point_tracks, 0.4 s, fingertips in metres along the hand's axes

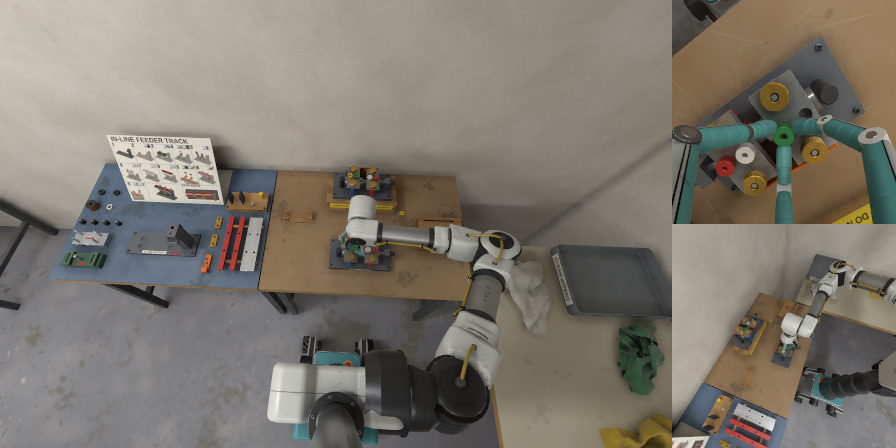R 72 89 1143, -2 44 90, -38 -83 40, 16, tips 0 -14 199, 12 7 199, -13 7 199. Base. Camera 1168, 0 -45 -89
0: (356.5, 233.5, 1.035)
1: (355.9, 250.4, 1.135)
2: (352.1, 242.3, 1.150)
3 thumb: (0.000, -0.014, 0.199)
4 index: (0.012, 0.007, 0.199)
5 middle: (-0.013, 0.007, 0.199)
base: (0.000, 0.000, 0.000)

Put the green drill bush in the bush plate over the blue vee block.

0: (356.3, 233.8, 1.037)
1: (354.8, 249.0, 1.140)
2: (352.6, 244.2, 1.149)
3 thumb: (0.000, -0.005, 0.196)
4 index: (-0.001, 0.000, 0.195)
5 middle: (-0.002, 0.001, 0.195)
